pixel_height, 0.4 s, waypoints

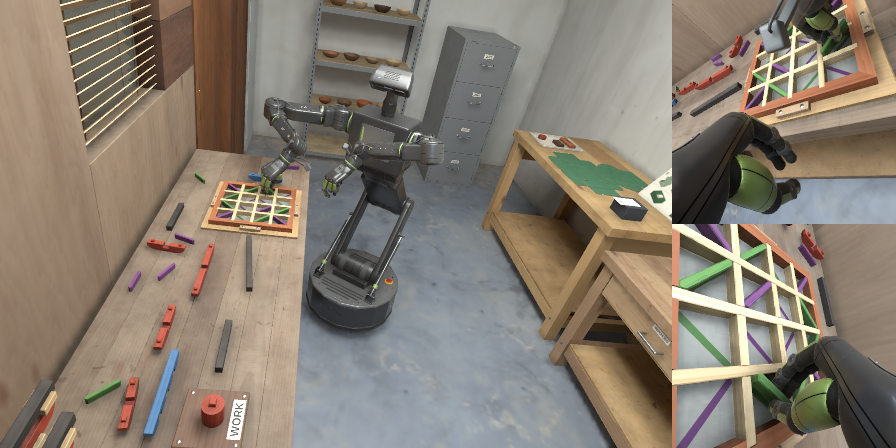R -159 935 1650, -24 95 21, -64 0 -77, 6, tips 15 35 125, 24 57 125, 6 56 125, -10 42 57, -22 41 52. L 111 891 1596, 1 100 0, 89 -1 46, 16, tips 15 -32 125, 24 -63 126, 6 -63 125, -10 -40 66, -21 -39 60. Base. Camera 984, 8 54 83, 99 -14 0

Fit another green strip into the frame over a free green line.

R267190036496500495494t500507498i499497499m500494497r500500500l500500500 L330192094500500500501t500499500i500500500m500500500r499500500l500500500 B500500500
